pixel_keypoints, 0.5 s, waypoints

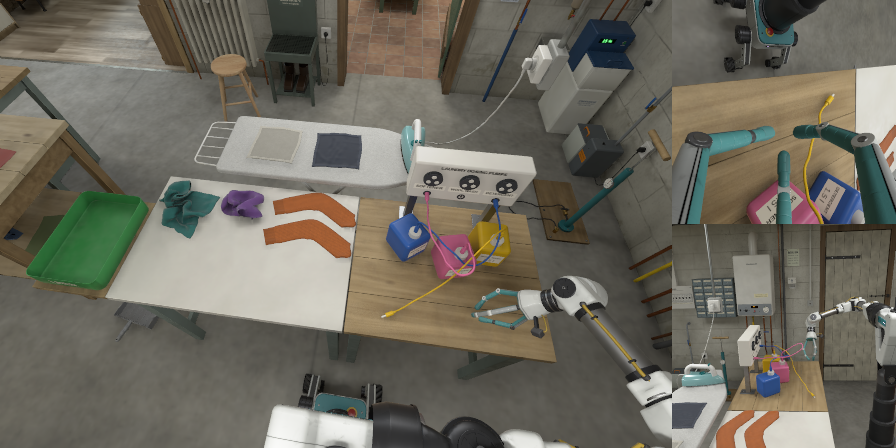R 447 281 996, -56 37 74, -58 -81 -3, 26, tips 0 -19 200, 17 9 200, -17 10 199. Base. Camera 1151, -1 -53 -85

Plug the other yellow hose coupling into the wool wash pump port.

R617630604586653567579629574i500500500m500500500 B500500500
